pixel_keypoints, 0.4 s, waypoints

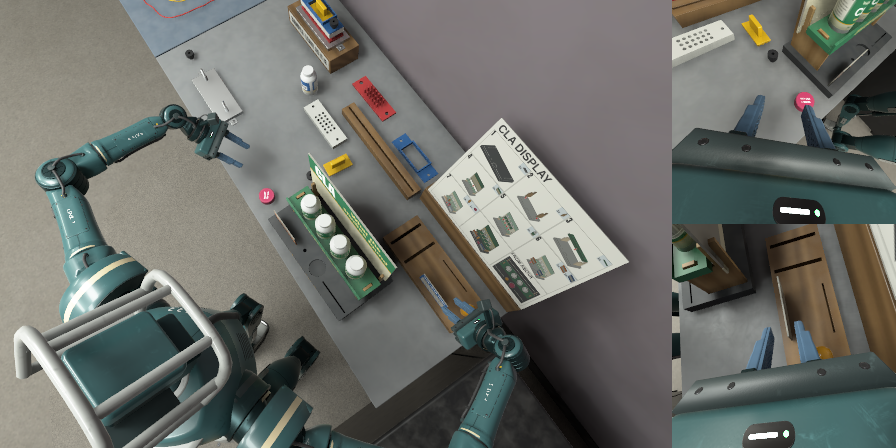R 309 220 1035, -35 -30 89, 83 -53 16, 30. L -279 -204 1151, 73 38 56, -28 92 -26, 52. Base. Camera 2005, -1 -28 -96

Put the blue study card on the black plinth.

R627636561593611555608596554 L368365500 B500500500
